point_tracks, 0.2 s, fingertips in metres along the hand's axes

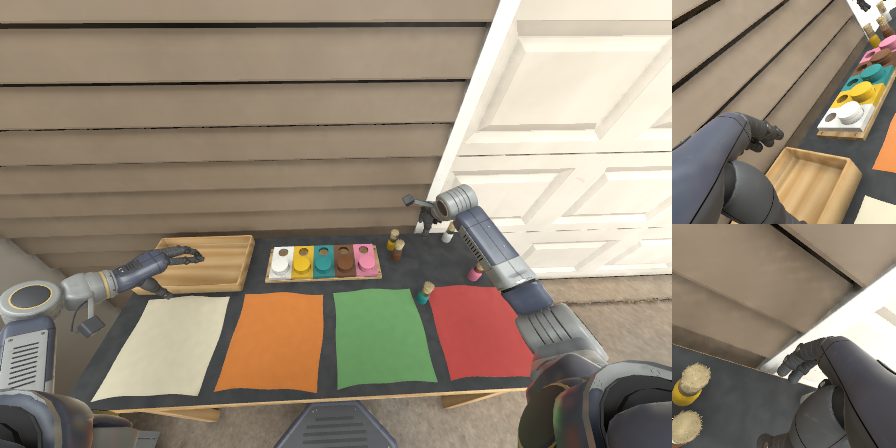R 292 13 747, -1 70 71, 26 -69 68, 62, tips 15 8 124, 23 85 126, 6 85 126, -10 41 66, -21 39 59. L -401 138 591, 26 39 88, -56 81 -20, 96, tips 15 12 123, 21 -106 124, 4 -106 125, -13 -107 122, -28 -104 102. Base. Camera 673, 0 -70 -72
0: (434.2, 198.9, 0.662)
1: (422.6, 235.8, 0.720)
2: (422.5, 218.5, 0.775)
3 thumb: (0.015, 0.008, 0.124)
4 index: (0.023, 0.085, 0.126)
5 middle: (0.006, 0.085, 0.126)
6 ring: (-0.010, 0.041, 0.066)
7 little: (-0.021, 0.039, 0.059)
10: (135.2, 265.0, 0.485)
11: (167.3, 294.4, 0.579)
12: (197.6, 256.8, 0.602)
13 thumb: (0.015, 0.012, 0.123)
14 index: (0.021, -0.106, 0.124)
15 middle: (0.004, -0.106, 0.125)
16 ring: (-0.013, -0.107, 0.122)
17 little: (-0.028, -0.104, 0.102)
base: (0.000, 0.000, 0.000)

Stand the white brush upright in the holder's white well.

0: (447.1, 194.9, 0.675)
1: (434.0, 231.2, 0.734)
2: (435.1, 214.7, 0.788)
5 middle: (0.006, 0.086, 0.126)
6 ring: (-0.010, 0.040, 0.065)
10: (135.2, 264.9, 0.484)
11: (167.3, 294.4, 0.579)
12: (197.7, 256.8, 0.602)
